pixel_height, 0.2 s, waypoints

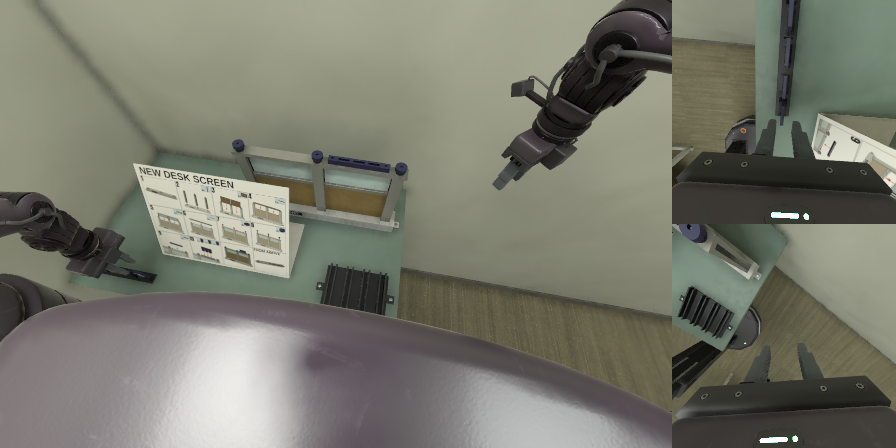R 352 413 333, 0 100 0, 87 0 50, 38. L -579 670 238, 0 100 0, 20 0 98, 22. Base. Camera 772, 0 88 48, 100 0 0

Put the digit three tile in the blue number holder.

R504175357499500500500 L126263098500501500500 B497498500
